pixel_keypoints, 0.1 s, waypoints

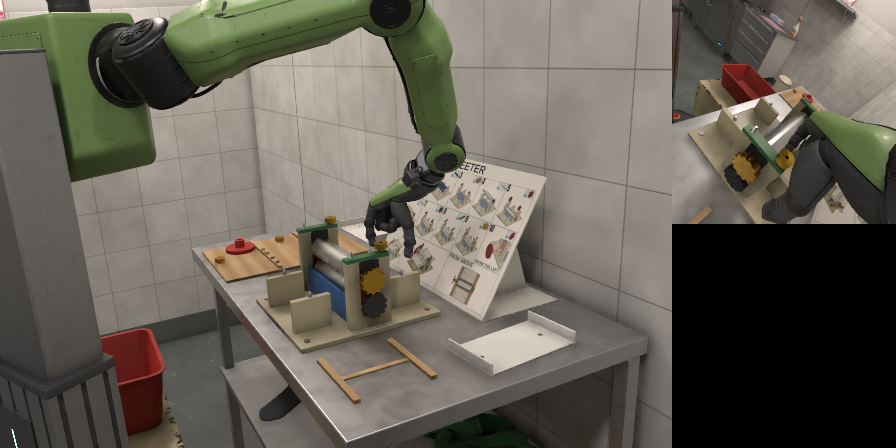R 99 39 1125, 4 95 32, -70 -21 69, 48, tips 15 4 124, 15 89 125, 7 44 74, -10 40 66. Base. Camera 533, -6 -96 -28

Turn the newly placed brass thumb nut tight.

R553437497569538495540524499t501501500i500500500m500500499r500501500 B500500500
